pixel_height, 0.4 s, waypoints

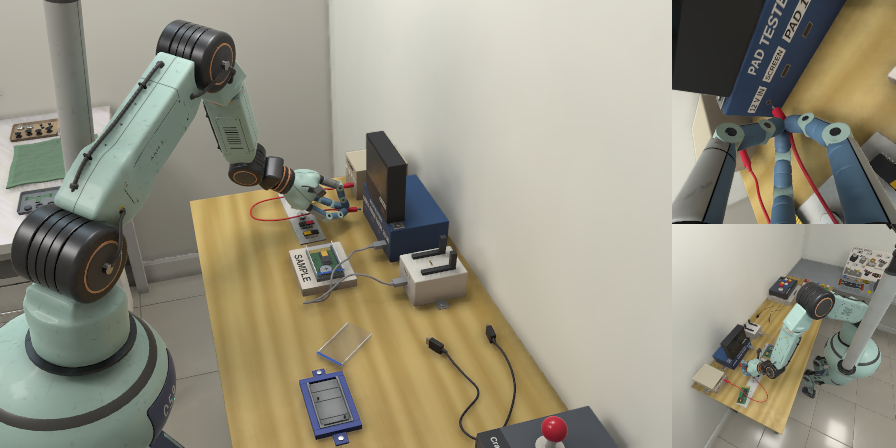R -8 874 1302, 78 60 20, -58 80 -13, 2, tips 0 -8 144, 9 4 145, -9 3 146. Base. Camera 920, -1 58 82, 100 3 0

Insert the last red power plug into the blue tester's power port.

R345206042501496495498t500501499i494499498m506498497 B500500500
